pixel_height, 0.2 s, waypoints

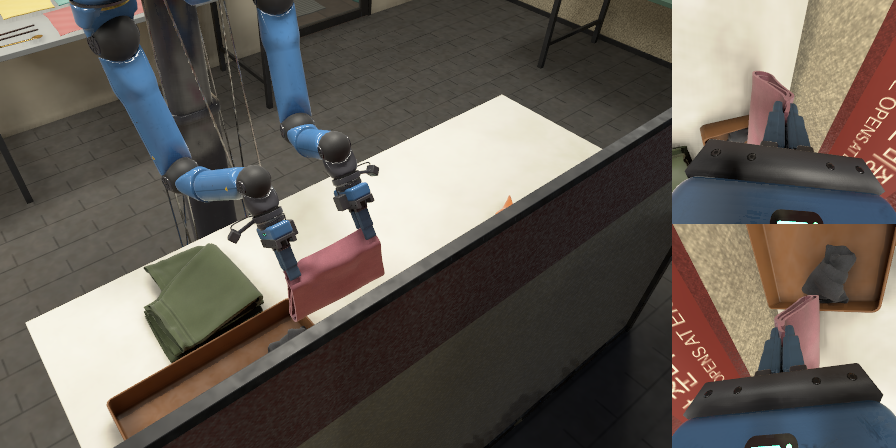R -102 978 860, 36 79 -50, -46 61 64, 7. L 73 978 988, 36 79 -49, 47 -61 -64, 7. Base. Camera 1246, 0 69 72, 100 0 0

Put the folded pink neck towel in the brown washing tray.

R292272268500500500499 L367232268500500500499 B503442494
